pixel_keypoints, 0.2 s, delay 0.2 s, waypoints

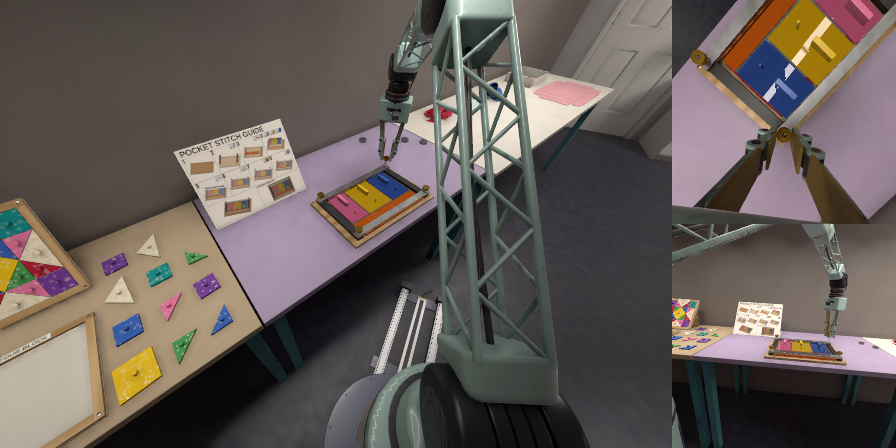R 228 -311 1097, -1 69 72, -96 -22 20, 27. Base. Head -13 48. Camera 705, 0 -67 -74

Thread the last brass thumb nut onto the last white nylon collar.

R554357506554396508546395505 B500500500 E502500
